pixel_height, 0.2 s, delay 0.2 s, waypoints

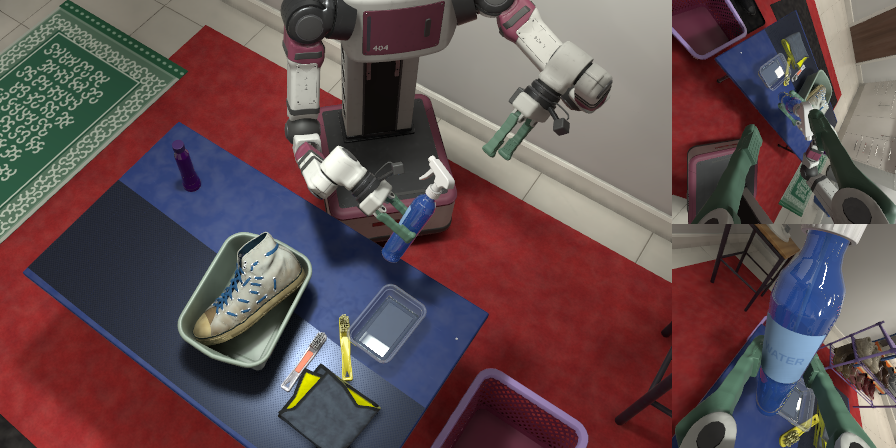R 138 1360 762, 73 42 -53, -35 -44 -83, 41. L 308 1173 839, -55 71 -45, -59 -70 -39, 60. Camera 1570, -2 87 50, 100 2 0

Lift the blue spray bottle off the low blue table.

R435229239488484525492 L499148397501499501500
